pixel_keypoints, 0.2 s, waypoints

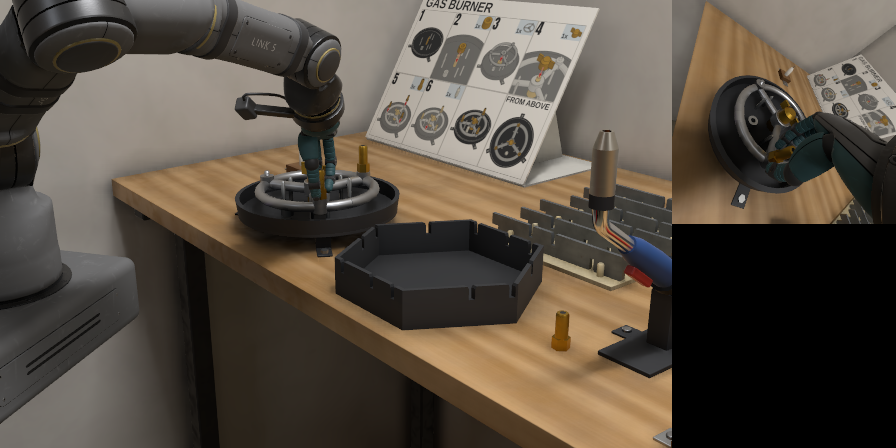R -23 -47 1138, 3 94 33, 17 -33 93, 21, tips 13 22 104, 18 56 106, 3 56 105. Base. Camera 1255, -2 -94 -33

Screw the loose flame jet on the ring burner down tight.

R479311500486452505478442496t500505501i500494500m500495500 B500500500
